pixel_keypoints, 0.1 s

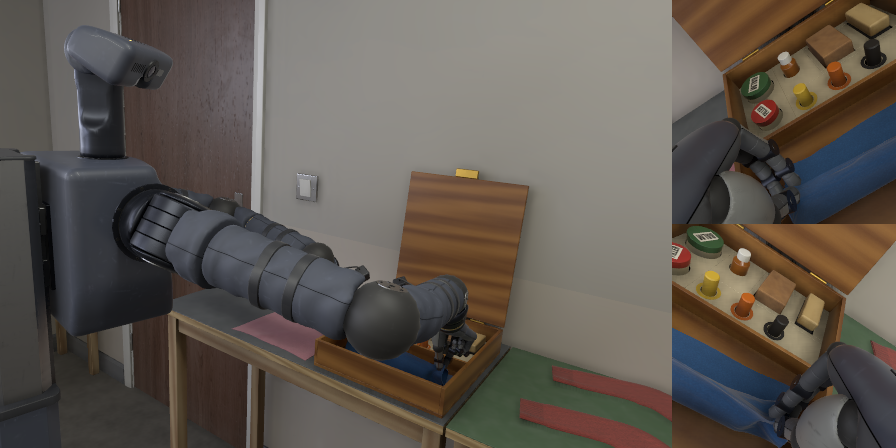R 214 290 1027, -17 94 30, 58 -15 80, 0, tips 10 45 123, 18 54 126, 4 57 124, -10 43 56, -22 42 51. L 44 253 1144, 6 99 14, -57 15 -80, 0, tips 17 -46 121, 23 -58 125, 5 -53 123, -10 -43 56, -22 -42 51. Base. Camera 564, 6 -97 -22

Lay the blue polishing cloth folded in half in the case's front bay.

R612638495597717495601711495t508525488i501482493m501489495r500500500l501499500 L512593495t501482491i498513495m500507496r500500500l500500500 B500500500
